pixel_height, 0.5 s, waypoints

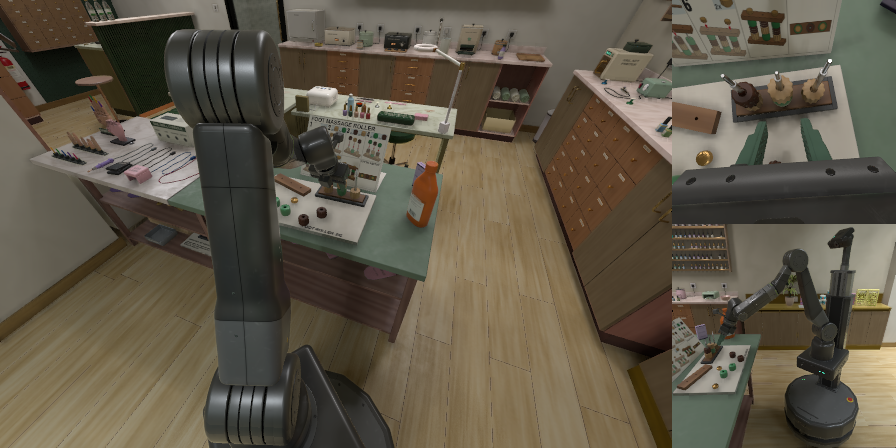R -1 490 709, 19 86 46, 92 0 -39, 40. Base. Head -32 43. Camera 594, 0 68 73, 100 0 0

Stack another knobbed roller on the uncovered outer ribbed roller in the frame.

R321199081499508500509 B500500500 E501500
